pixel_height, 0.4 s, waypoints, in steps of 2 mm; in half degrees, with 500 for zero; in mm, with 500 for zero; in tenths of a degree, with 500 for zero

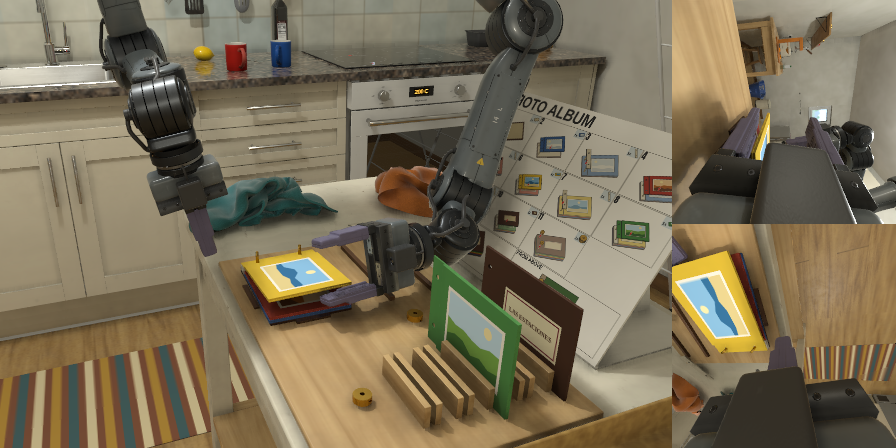R -184 377 797, 19 98 7, -91 21 -36, 0. L -8 380 724, -87 2 -50, -15 -96 22, 68. Base. Camera 1283, 0 40 92, 100 -1 0

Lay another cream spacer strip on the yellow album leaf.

R206244453 L338256464506498490468 B500500500
